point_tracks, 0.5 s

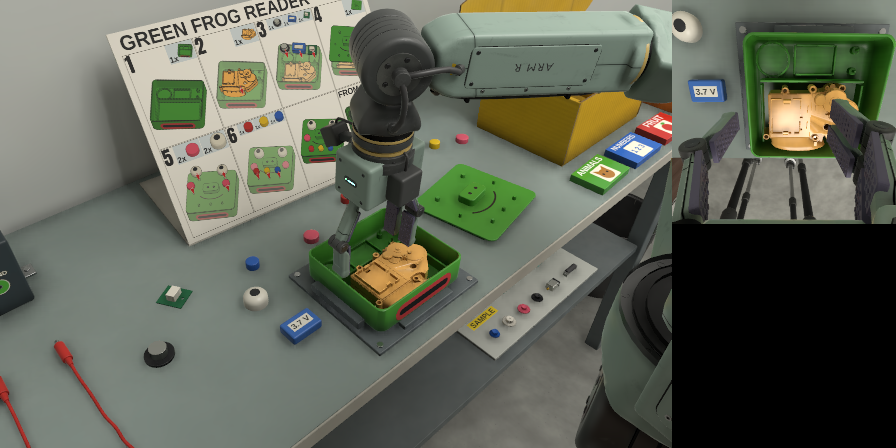R 43 27 701, -3 74 67, 75 -43 51, 85. Camera 555, -1 -77 -64
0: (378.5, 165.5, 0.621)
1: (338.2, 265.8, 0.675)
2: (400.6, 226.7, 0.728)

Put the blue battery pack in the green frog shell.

0: (294.7, 203.3, 0.596)
1: (269.5, 304.1, 0.650)
2: (328.3, 267.0, 0.695)
